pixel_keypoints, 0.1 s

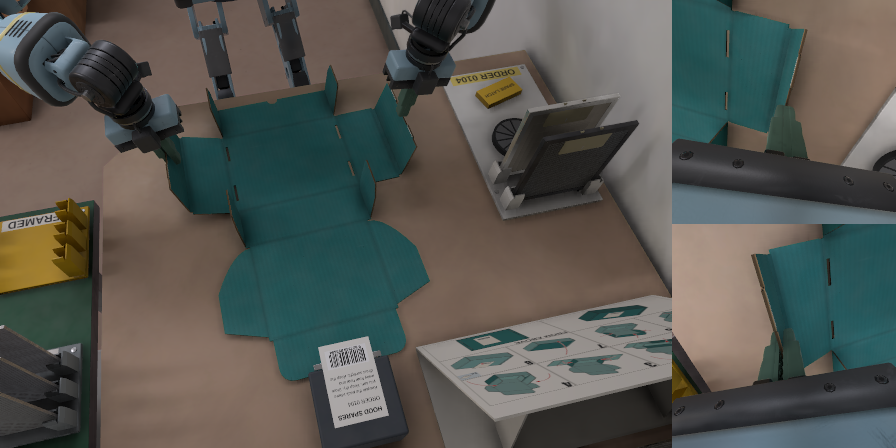R -294 -120 892, 17 45 87, 95 -31 -3, 2. L 128 -220 946, -17 53 83, 95 -14 28, 0. Base. Camera 799, 0 -50 -87

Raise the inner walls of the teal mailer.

R305314468333386471342382472 L569237466560315472547317471
